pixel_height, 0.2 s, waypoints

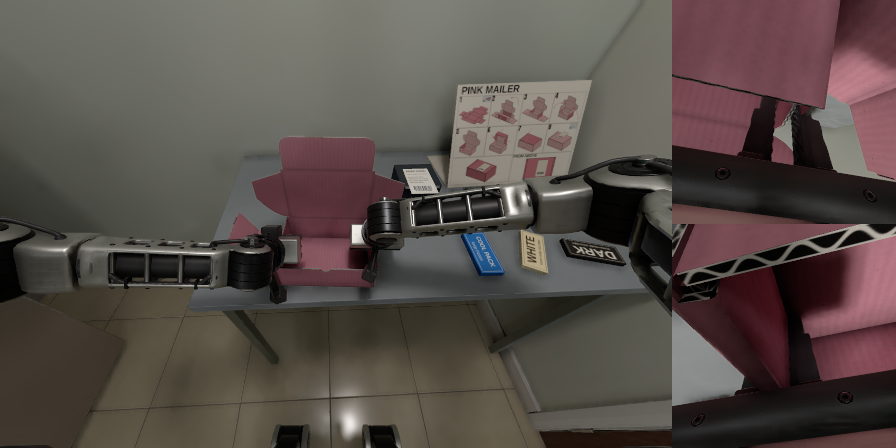R 86 490 356, 1 91 41, -100 0 3, 9. L -124 445 344, 2 66 75, -100 1 1, 15. Base. Head 0 49. Camera 513, 0 75 66, 100 0 0

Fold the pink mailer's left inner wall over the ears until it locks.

R369245021501500500499 L270227112493505494500 B500500500
